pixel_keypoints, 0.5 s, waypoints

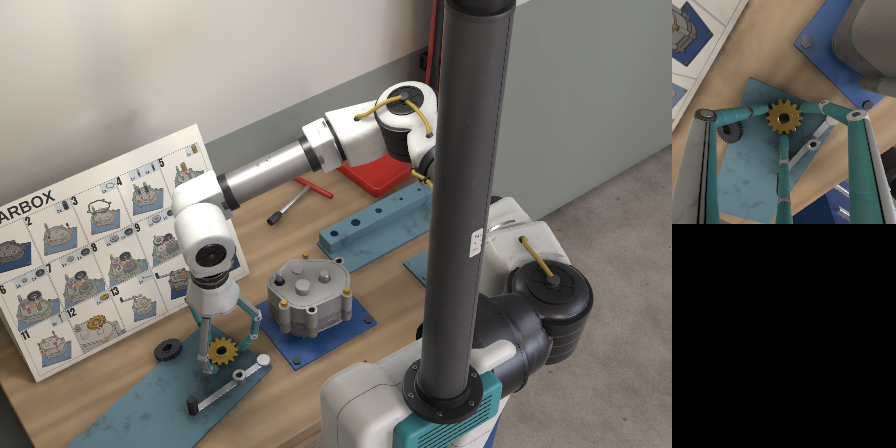R -197 217 1593, -1 67 74, 71 52 -47, 56, tips 0 -34 199, 30 17 199, -30 18 199. Base. Camera 1342, 1 -68 -74

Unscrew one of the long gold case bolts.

R381588471378638472397672474t500510501i490495501m510495501 B500500500
